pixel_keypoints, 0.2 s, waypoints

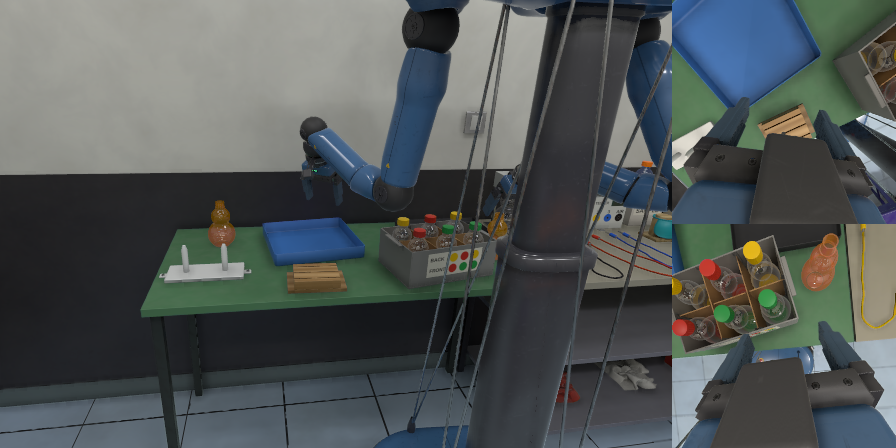R 488 -44 1288, -14 61 78, 97 -6 22, 94. L -37 -82 1360, 11 81 58, 88 19 -43, 94. Base. Camera 636, 3 -94 -35

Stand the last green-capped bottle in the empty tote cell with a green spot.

done
